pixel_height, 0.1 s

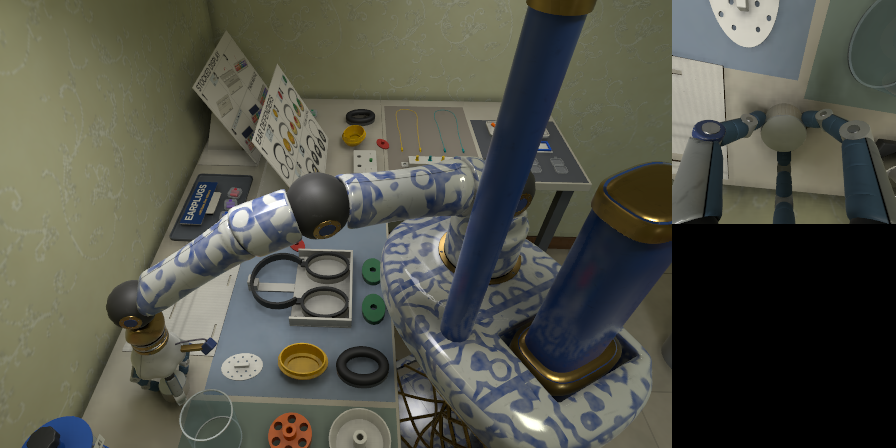R -317 816 415, -1 100 0, -39 -1 -92, 46, tips 0 -31 146, 27 15 146, -26 15 146. Base. Camera 843, 0 69 73, 100 0 0

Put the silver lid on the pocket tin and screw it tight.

R171381035500500500485t500510497i488493496m512493495
